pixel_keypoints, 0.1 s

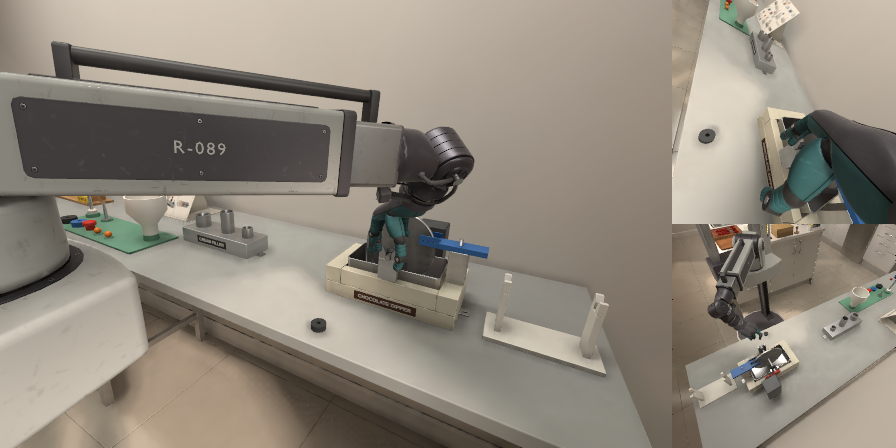R 97 60 625, -3 95 32, -36 -31 88, 72, tips 15 4 122, 24 91 123, 7 91 123, -9 31 78, -18 32 70. Base. Camera 416, 3 -95 -31

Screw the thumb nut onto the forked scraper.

R531475505540577514515550495t500500500i500500499m500500500r500500499l500500501 B500500500
